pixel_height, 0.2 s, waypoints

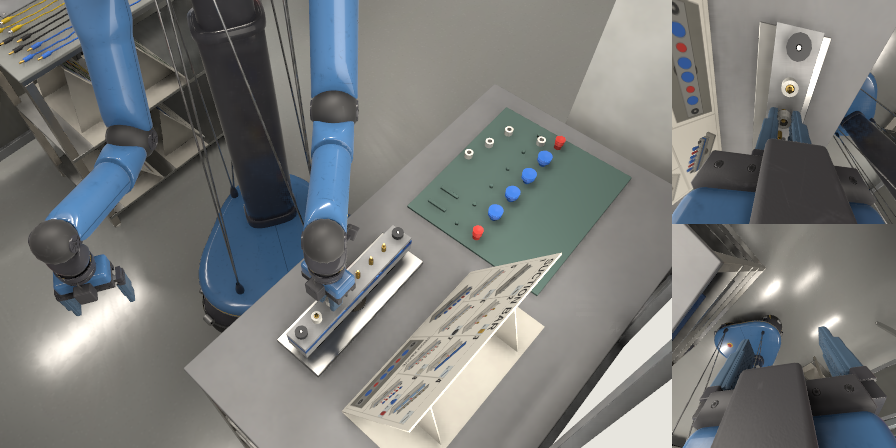R -500 1063 516, 0 100 0, -96 0 -27, 94. L -54 1093 525, 0 100 0, -74 0 67, 19. Base. Camera 1207, -3 84 54, 100 4 0

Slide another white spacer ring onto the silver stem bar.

R103299144 L330299109500500500497 B500500500
